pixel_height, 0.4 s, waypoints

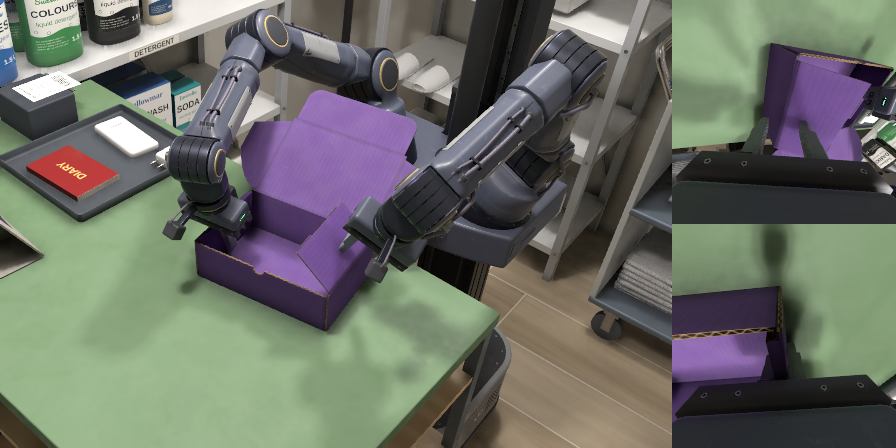R -122 859 998, 16 95 28, -88 1 47, 9. L 101 772 883, -29 85 45, -84 -45 30, 43. Base. Camera 881, 5 63 78, 100 -8 0

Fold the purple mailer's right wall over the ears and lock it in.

R226241018503501499491 L347258088498508474501 B500500500
